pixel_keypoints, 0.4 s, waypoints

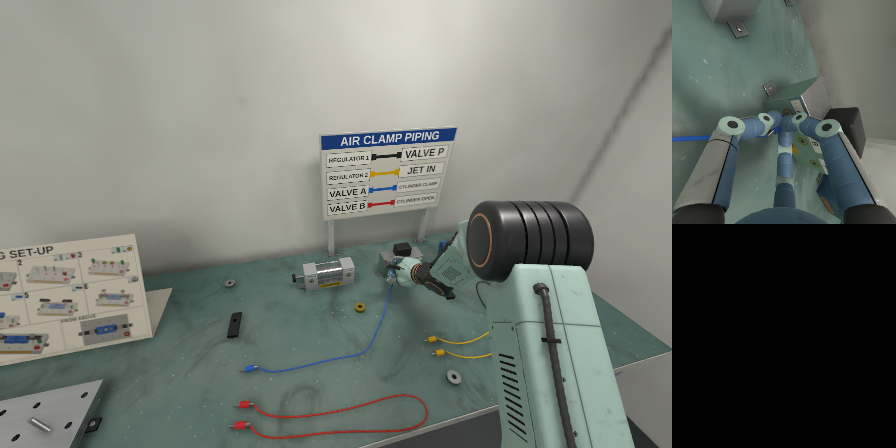R 200 160 882, -28 10 96, 71 -65 27, 2, tips 0 -11 145, 2 1 141, -10 8 146. Base. Head -13 33. Camera 1528, 0 -83 -55

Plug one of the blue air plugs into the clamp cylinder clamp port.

R574570505554567506556565503t500507497i496498498m508492495 B500500500
